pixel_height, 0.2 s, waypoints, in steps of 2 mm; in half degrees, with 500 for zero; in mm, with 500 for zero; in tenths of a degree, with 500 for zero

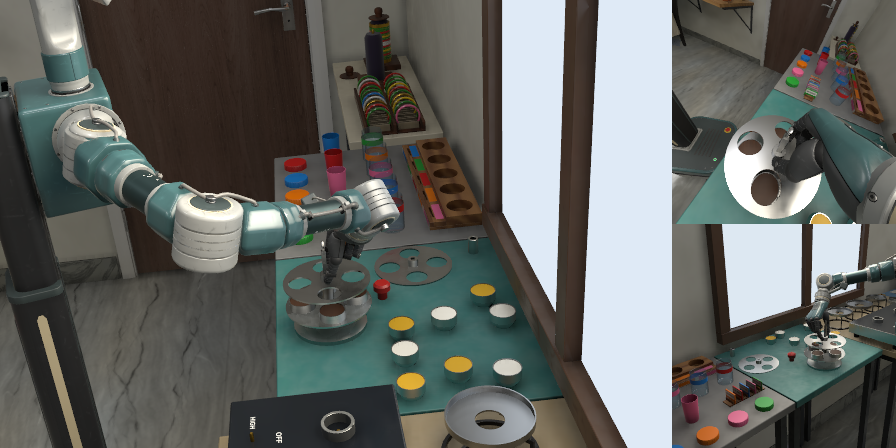R -87 829 1426, -35 94 -3, -9 0 100, 9, tips 16 30 124, 16 62 125, 7 45 62, -10 43 56, -22 42 51. Base. Camera 1745, -4 46 89, 100 9 0

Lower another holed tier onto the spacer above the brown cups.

R327271458500500500503t500497500i500502500m500500500r500500500l501499501
